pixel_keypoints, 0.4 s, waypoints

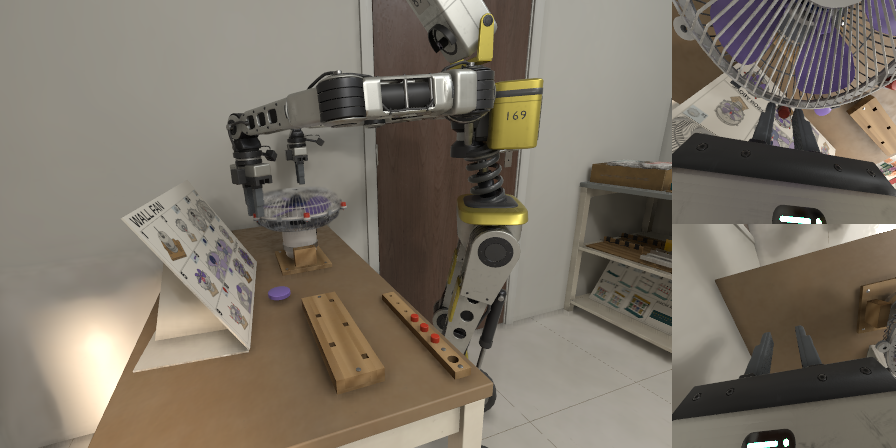R -130 -161 1214, 7 96 28, 29 25 -93, 32. L -204 -32 839, 7 96 28, 73 15 -67, 25. Base. Camera 371, -6 -96 -28

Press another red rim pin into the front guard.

R461384500 L416388476427463475418460478 B500500500
